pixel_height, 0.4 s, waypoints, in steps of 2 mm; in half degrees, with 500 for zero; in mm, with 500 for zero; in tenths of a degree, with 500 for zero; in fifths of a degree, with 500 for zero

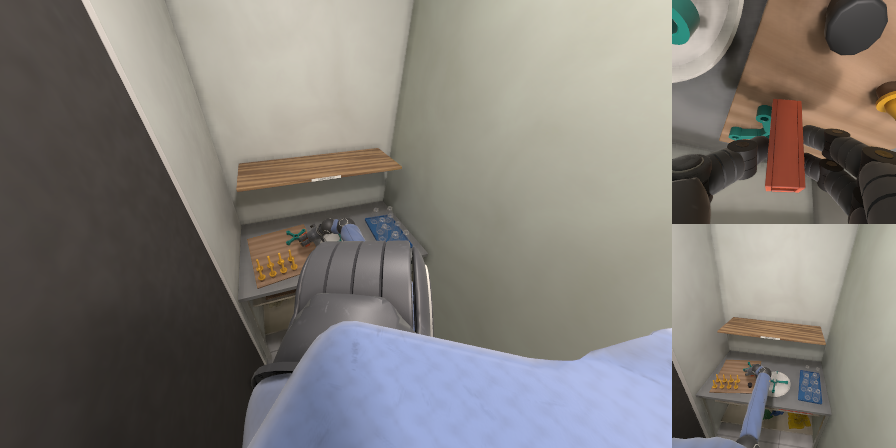R -173 879 975, -52 72 46, -66 0 -75, 25, tips 0 -24 176, 15 24 177, -15 24 178. Base. Head -77 38. Camera 1759, 0 62 78, 100 0 0

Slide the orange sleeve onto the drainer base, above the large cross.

R325225486499530499485t500520492i500485495m500484494 B500500500 E500500
